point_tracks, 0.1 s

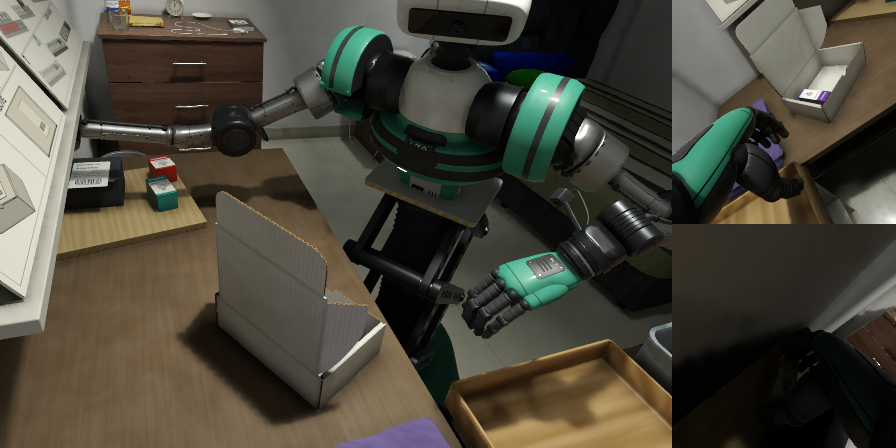R -677 -85 1072, -24 79 56, -78 -50 38, 66, tips 15 7 125, 21 88 125, 4 88 125, -12 83 122, -27 85 109. L 235 138 705, -28 76 58, 93 6 37, 57, tips 15 -11 124, 22 -84 126, 4 -83 126, -12 -83 121, -28 -85 109. Base. Camera 1402, 11 -82 -56
0: (35.3, 139.5, 1.005)
1: (51.7, 195.0, 1.055)
2: (31.8, 177.5, 1.088)
3: (0.015, 0.007, 0.125)
4: (0.021, 0.088, 0.125)
5: (0.004, 0.088, 0.125)
6: (-0.012, 0.083, 0.122)
7: (-0.027, 0.085, 0.109)
10: (531.5, 257.1, 0.635)
11: (509.8, 314.0, 0.719)
12: (468.7, 314.4, 0.690)
13: (0.015, -0.011, 0.124)
14: (0.022, -0.084, 0.126)
15: (0.004, -0.083, 0.126)
16: (-0.012, -0.083, 0.121)
17: (-0.028, -0.085, 0.109)
base: (0.000, 0.000, 0.000)

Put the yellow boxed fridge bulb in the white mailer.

0: (35.0, 139.0, 0.990)
1: (48.5, 192.9, 1.047)
2: (31.6, 177.0, 1.072)
3: (0.015, 0.018, 0.124)
4: (0.021, 0.081, 0.126)
5: (0.004, 0.083, 0.125)
10: (531.5, 257.2, 0.635)
11: (509.7, 314.1, 0.719)
12: (468.8, 314.4, 0.691)
15: (0.004, -0.083, 0.125)
